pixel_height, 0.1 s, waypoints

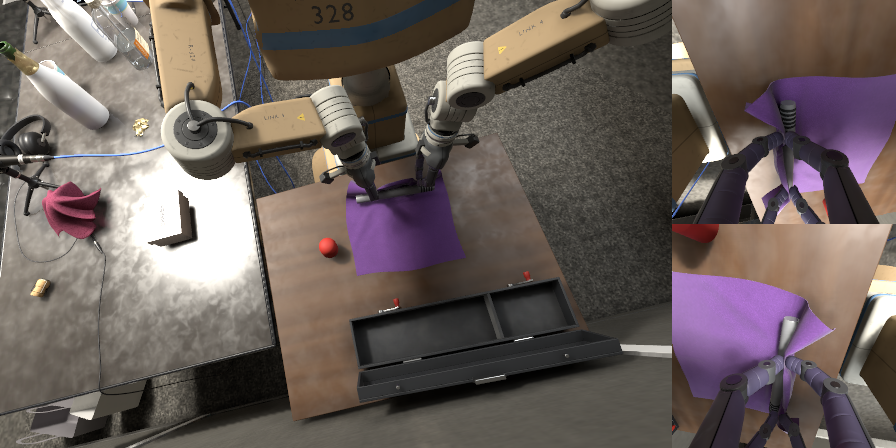R -14 751 332, 20 98 -7, -25 11 96, 0, tips 0 -7 147, 0 9 148. L 97 750 355, -16 98 -14, 16 -11 -98, 0, tips 0 7 148, 0 -8 148. Base. Camera 797, -13 94 31, 99 14 0

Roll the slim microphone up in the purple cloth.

R377209046485494490500t500506497i500492497 L426197047482506503500t500493497i500509497 B501499500
